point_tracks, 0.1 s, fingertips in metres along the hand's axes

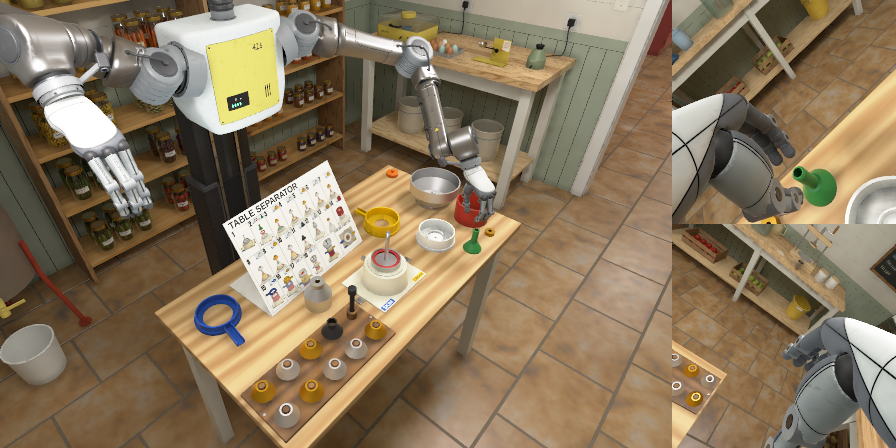R -343 -58 701, 1 78 63, 72 43 -54, 104, tips 9 -10 133, 25 112 135, 7 113 135, -11 113 131. L 435 -33 1381, 0 78 63, -56 -52 64, 33, tips 15 -26 134, 26 -74 135, 7 -76 135, -11 -43 71. Base. Camera 971, -1 -78 -63
0: (95.2, 118.0, 0.626)
1: (105.0, 173.1, 0.735)
2: (140.4, 202.6, 0.668)
3 thumb: (0.009, -0.010, 0.133)
4 index: (0.025, 0.112, 0.135)
5 middle: (0.007, 0.113, 0.135)
6 ring: (-0.011, 0.113, 0.131)
10: (480.3, 180.8, 1.305)
11: (466.0, 208.4, 1.398)
12: (478.6, 216.8, 1.364)
13 thumb: (0.015, -0.026, 0.134)
14 index: (0.026, -0.074, 0.135)
15 middle: (0.007, -0.076, 0.135)
16 ring: (-0.011, -0.043, 0.071)
base: (0.000, 0.000, 0.000)

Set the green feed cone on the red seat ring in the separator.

0: (95.1, 118.0, 0.626)
1: (104.9, 173.2, 0.735)
2: (140.3, 202.6, 0.668)
10: (483.6, 190.0, 1.311)
11: (470.0, 217.2, 1.402)
12: (482.4, 225.0, 1.371)
13 thumb: (0.015, -0.028, 0.134)
15 middle: (0.007, -0.075, 0.135)
16 ring: (-0.011, -0.044, 0.071)
